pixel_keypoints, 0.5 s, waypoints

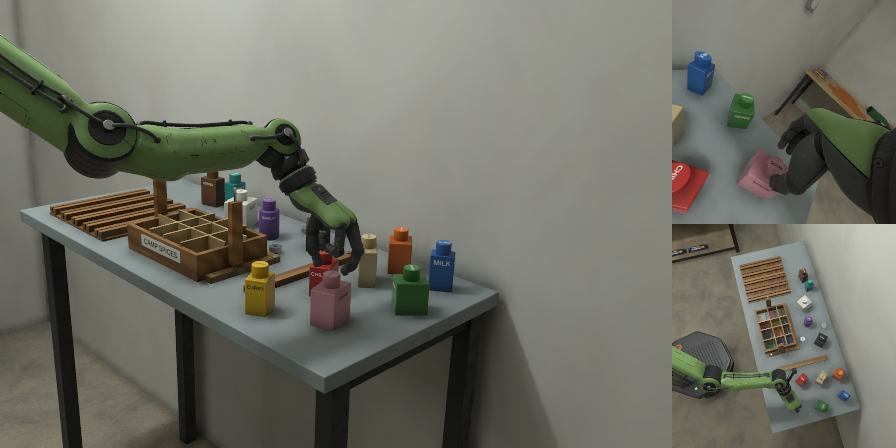R -5 65 1217, -3 95 30, 89 16 -43, 40, tips 15 19 124, 24 74 126, 6 74 126, -10 40 66. Base. Camera 557, 4 -95 -32

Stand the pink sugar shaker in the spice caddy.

R498473505478568507513579506t500500500i500500500m500500500r500500499 B500500500
